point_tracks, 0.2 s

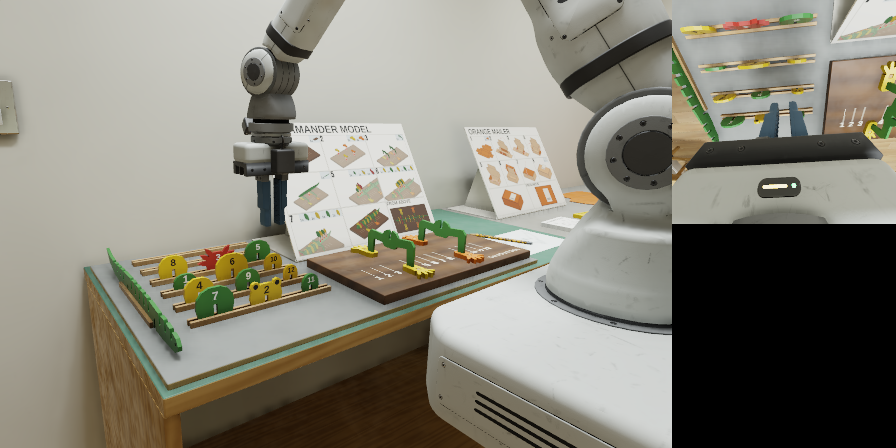R -104 -11 722, -2 97 24, 79 -13 59, 14. Base. Camera 293, 2 -97 -24
0: (270.4, 142.1, 0.693)
1: (262.2, 217.8, 0.712)
2: (280.6, 215.2, 0.732)
base: (0.000, 0.000, 0.000)

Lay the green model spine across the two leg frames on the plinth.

0: (234.2, 143.6, 0.668)
1: (226.2, 222.0, 0.687)
2: (246.3, 219.3, 0.707)
